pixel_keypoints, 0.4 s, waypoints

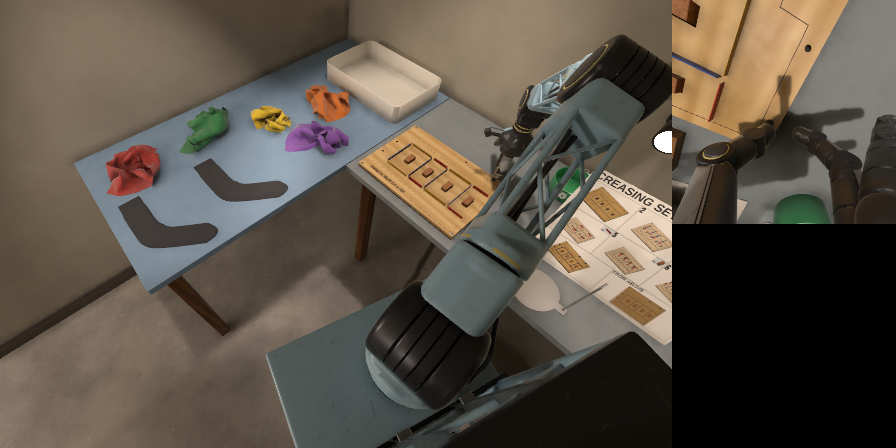R 586 -200 1172, 1 55 84, 42 -76 49, 22, tips 0 -24 177, 30 120 161, 0 21 178, -30 124 157. Base. Head -25 56. Camera 922, 0 -55 -83

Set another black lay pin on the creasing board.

R680372456664419457666404463t500499500i500502498m500500500 B500500500
